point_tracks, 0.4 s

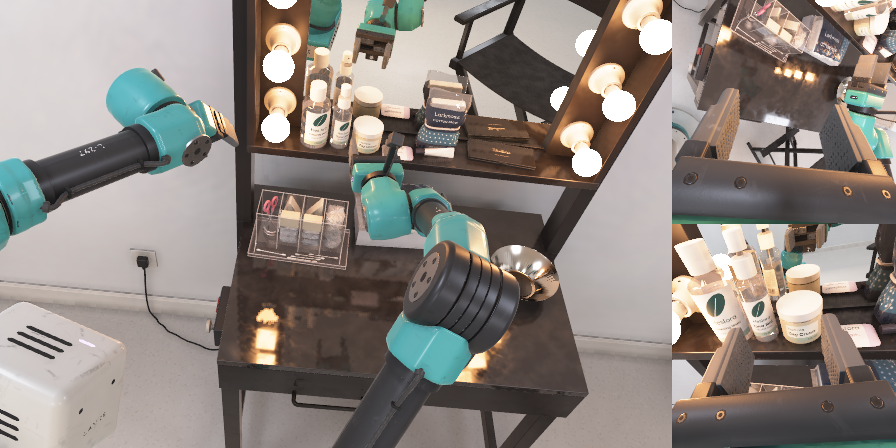R 70 -151 1212, -11 -72 68, 99 -1 15, 62. L -215 -134 1007, 26 16 95, 91 -38 -19, 74. Camera 1173, 11 -67 -74
0: (378.9, 188.9, 1.130)
1: (349.6, 148.4, 1.206)
2: (389.2, 148.7, 1.218)
10: (170.3, 120.6, 0.893)
11: (231.9, 132.4, 0.998)
12: (183.7, 154.6, 1.016)

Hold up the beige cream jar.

0: (368.5, 183.4, 1.150)
1: (344.8, 144.7, 1.233)
2: (383.9, 147.0, 1.240)
10: (174.3, 120.0, 0.907)
11: (236.4, 135.9, 1.010)
12: (186.9, 146.6, 1.033)
